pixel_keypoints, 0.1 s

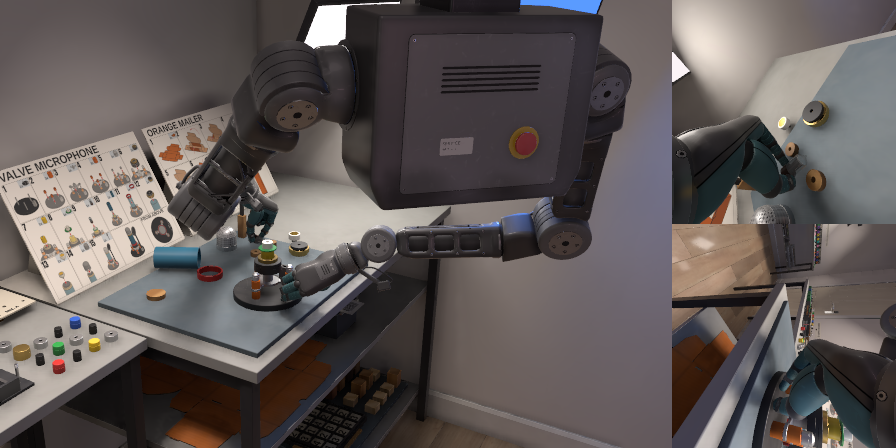R -95 149 1531, -60 37 71, -68 23 -70, 4, tips 14 33 125, 15 61 126, 6 44 74, -10 40 66. L -192 29 1789, -25 82 52, -66 25 -71, 6, tips 15 -31 124, 15 -61 125, 7 -44 69, -10 -40 60. Base. Camera 738, 3 -93 -37

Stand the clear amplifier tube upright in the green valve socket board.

R489585503461610504451617501t506500500i501501501m500500499r500500500 L431449497418512499424509496t501486496i502513495m500500497r500500497
